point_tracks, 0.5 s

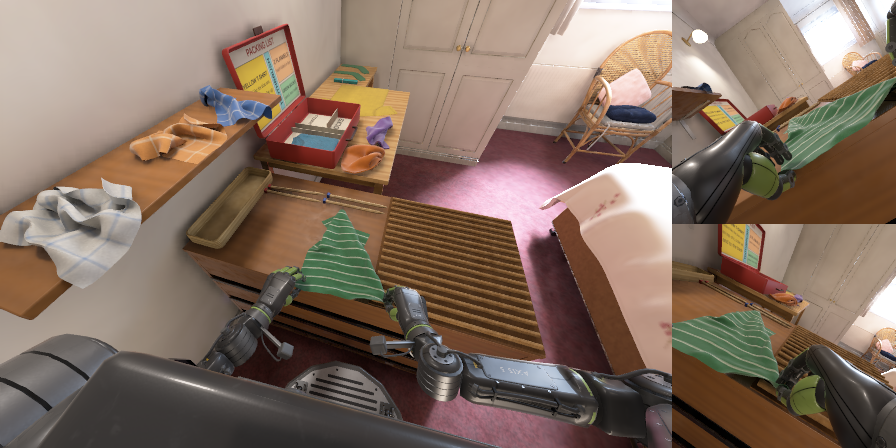R 137 211 594, -21 32 92, 18 -91 36, 0, tips 15 45 122, 21 56 125, 4 56 124, -13 52 122, -28 54 109. L -106 174 652, 31 9 95, -27 96 0, 16, tips 15 -31 124, 21 -61 125, 4 -63 125, -13 -61 121, -28 -62 109. Base. Head 12 50. Camera 1316, 0 -64 -77
0: (410.1, 302.9, 0.483)
1: (386.2, 306.6, 0.590)
2: (386.9, 298.8, 0.598)
3: (0.015, 0.045, 0.122)
4: (0.021, 0.056, 0.125)
5: (0.004, 0.056, 0.124)
6: (-0.013, 0.052, 0.122)
7: (-0.028, 0.054, 0.109)
10: (275.3, 291.1, 0.539)
11: (297.0, 288.7, 0.652)
12: (300.4, 277.0, 0.652)
13: (0.015, -0.031, 0.124)
14: (0.021, -0.061, 0.125)
15: (0.004, -0.063, 0.125)
16: (-0.013, -0.061, 0.121)
17: (-0.028, -0.062, 0.109)
base: (0.000, 0.000, 0.000)
head: (0.208, 0.872)

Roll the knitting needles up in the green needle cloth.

0: (410.1, 302.8, 0.483)
1: (386.2, 306.6, 0.590)
2: (386.9, 298.7, 0.598)
3: (0.017, 0.055, 0.118)
4: (0.020, 0.048, 0.122)
5: (0.004, 0.054, 0.123)
10: (276.1, 289.7, 0.541)
11: (298.1, 285.7, 0.655)
12: (300.4, 277.7, 0.654)
13: (0.015, -0.037, 0.124)
14: (0.021, -0.055, 0.125)
15: (0.004, -0.057, 0.125)
16: (-0.013, -0.054, 0.121)
17: (-0.028, -0.056, 0.109)
head: (0.206, 0.872)
